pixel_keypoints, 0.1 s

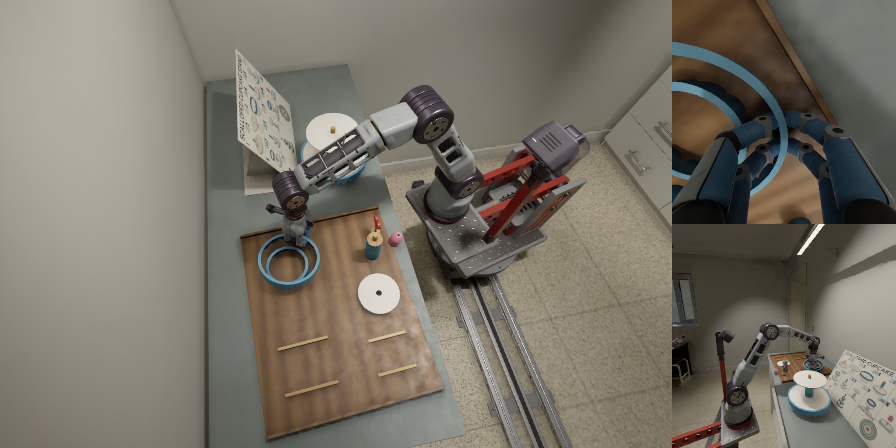R -112 39 1098, 1 48 88, 33 -83 45, 0, tips 18 -8 146, 18 7 145, -18 7 146, -18 -7 146. Base. Camera 1001, -1 -50 -87

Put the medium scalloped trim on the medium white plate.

R459486494t500512494i500484492m500482490r500517490 B500500500
